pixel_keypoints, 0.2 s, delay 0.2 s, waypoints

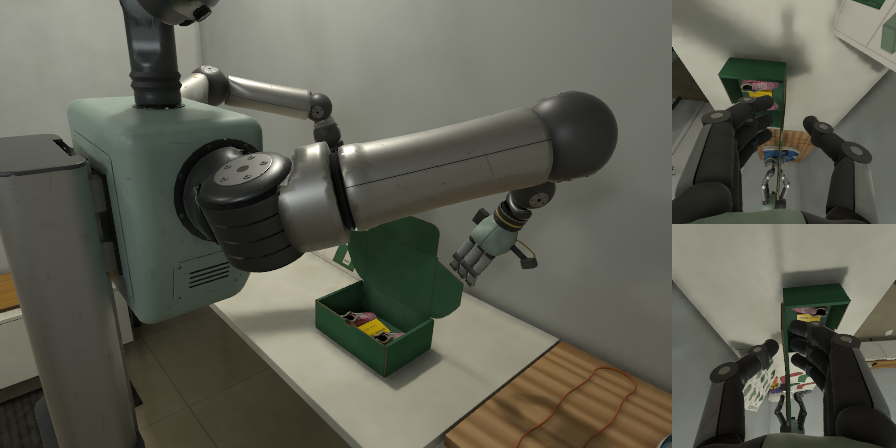R 287 100 969, -30 71 64, -76 23 -61, 13, tips 0 -15 144, 23 15 146, 0 15 146, -23 15 146. L 32 -20 1242, 24 97 3, 76 -21 62, 34, tips 0 32 145, 23 -21 147, 0 -20 146, -23 -21 147. Base. Camera 702, 2 -93 -38

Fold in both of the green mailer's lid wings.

R659511506636565508625574504t500497501i500501501m500501501r500501501 L500428499517489496505494503t500490499i500506499m500506499r500507499 B500500500
